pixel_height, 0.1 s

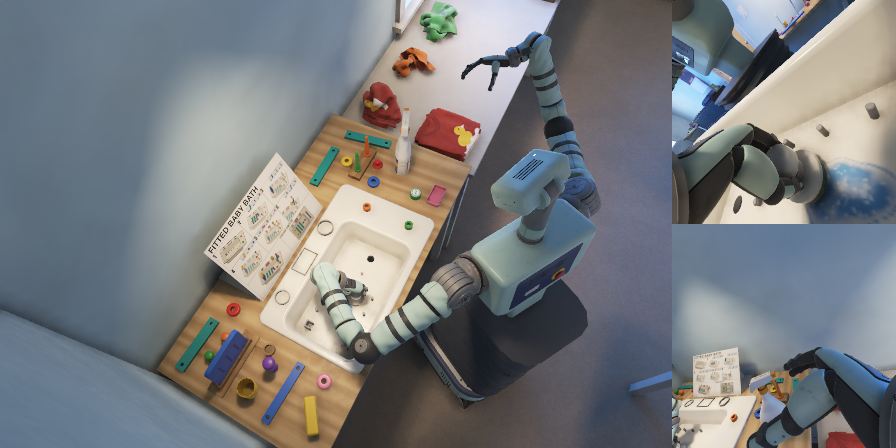R 370 1137 1104, -56 47 -68, -78 0 63, 81, tips 12 -9 103, 18 88 104, 3 89 106. L -51 1563 540, 1 100 0, -100 1 -2, 20, tips 14 -23 104, 19 -56 105, 3 -54 104. Base. Camera 1597, -7 88 47, 100 8 0

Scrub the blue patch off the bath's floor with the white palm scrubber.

R476081461t500500500i500500500m500500500 L350303030500500501485t502473489i498521492m501509496
